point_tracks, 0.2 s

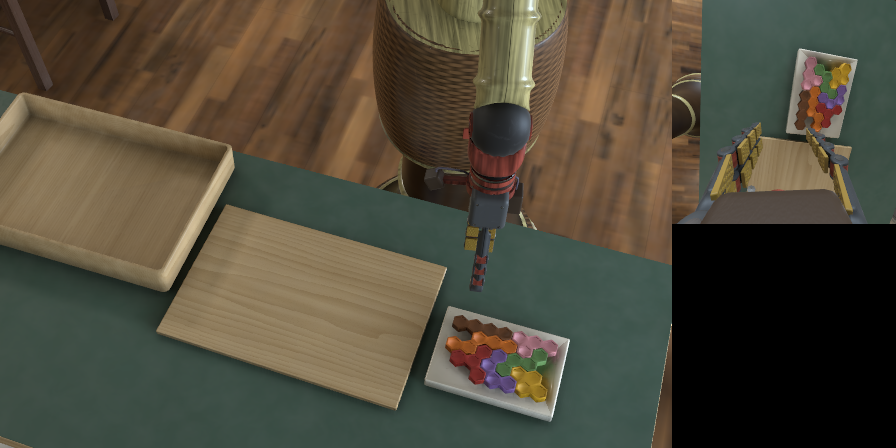R 220 57 1483, 0 68 74, -15 73 -67, 71. Camera 1350, -1 -61 -80
0: (486.0, 206.4, 1.394)
1: (478.6, 238.1, 1.513)
2: (475.9, 282.8, 1.452)

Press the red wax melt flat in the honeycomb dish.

0: (487.3, 173.1, 1.404)
1: (484.7, 211.6, 1.523)
2: (473.1, 257.6, 1.444)
